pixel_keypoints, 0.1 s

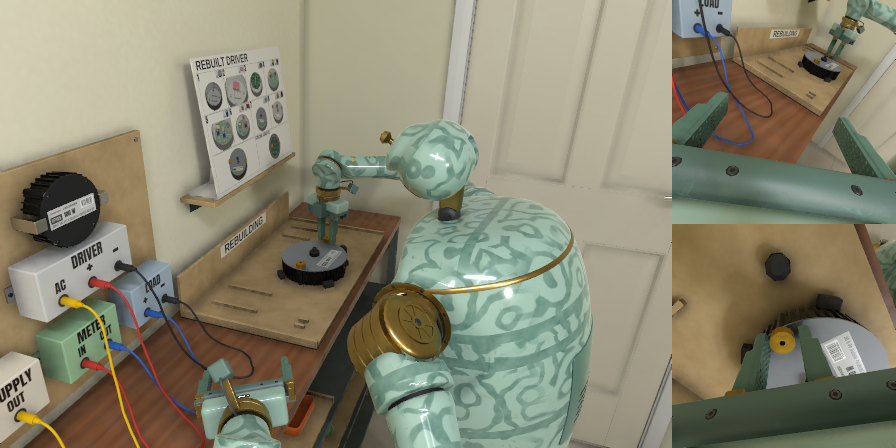R -25 39 1398, -3 91 40, 76 29 -59, 30. L -140 233 778, -16 -22 96, 98 -14 13, 110. Base. Camera 677, 3 -92 -40

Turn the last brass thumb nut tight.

R491460500482517493499520507 L409788500 B500500500
